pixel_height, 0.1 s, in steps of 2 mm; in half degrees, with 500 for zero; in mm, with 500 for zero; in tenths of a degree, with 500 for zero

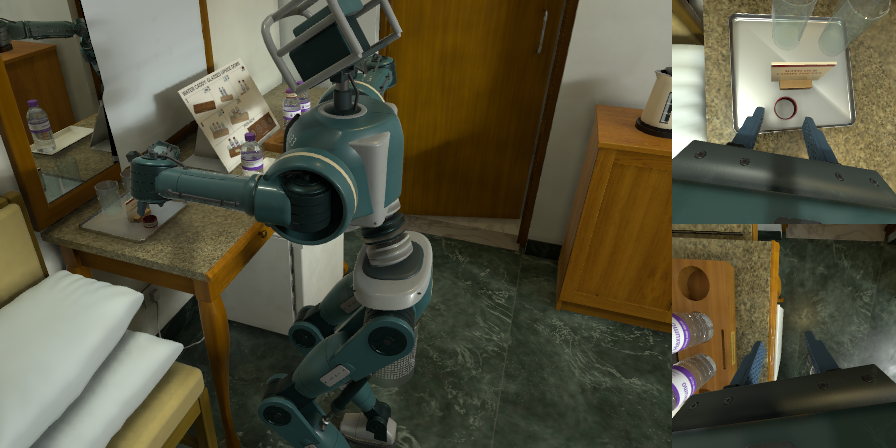R 46 693 1958, 4 97 25, 100 -2 -8, 56. L -507 747 1303, -41 87 29, 59 0 81, 54. Base. Camera 1580, 0 53 85, 100 0 0

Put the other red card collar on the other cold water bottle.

R348104443 L149208411500500500500 B500500500
